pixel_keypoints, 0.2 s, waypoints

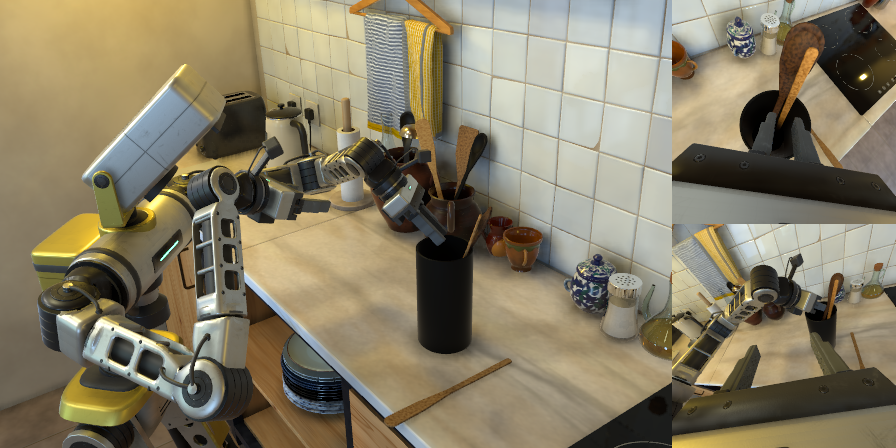R -50 -45 1175, 64 3 77, 71 36 -60, 70. L 199 20 1316, 70 70 12, -25 41 -88, 24. Camera 863, -7 -89 -44

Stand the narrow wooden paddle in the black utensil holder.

R435479509470483503497504511 L542423504583495504585481504
